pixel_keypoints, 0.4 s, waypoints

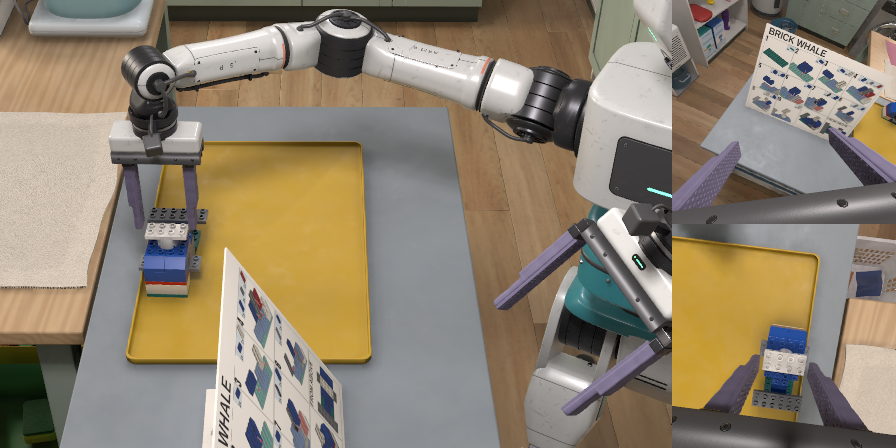R -260 -8 1711, 0 78 62, -100 -2 2, 70. L 222 138 1210, -65 64 42, -45 -76 47, 128. Base. Camera 1185, 1 -78 -62

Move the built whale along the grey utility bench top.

R325377512365474512299471512 L786586500 B500500500
